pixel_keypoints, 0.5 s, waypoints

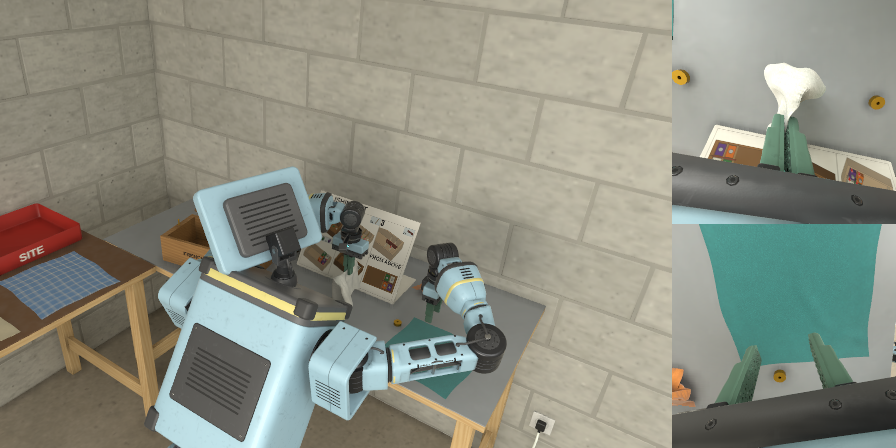R 296 273 1636, -5 88 48, -54 38 -75, 53. L 41 154 1778, -5 88 47, -85 -29 44, 3. Base. Camera 1137, 6 -88 -48

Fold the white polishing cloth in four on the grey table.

R601583500600623500590640500 L509524509502568510510573507 B500500500
